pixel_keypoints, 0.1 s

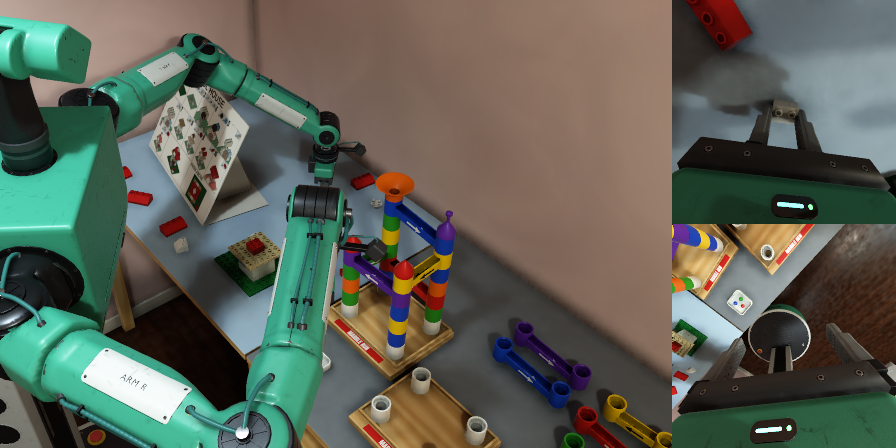R -32 139 1165, -2 76 65, 8 65 -76, 110. L -30 -83 1959, -2 76 65, -10 64 -76, 30. Base. Camera 1234, 2 -76 -65

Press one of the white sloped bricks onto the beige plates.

R480545500477583500482672500 L489399499487459501489446497 B500500500
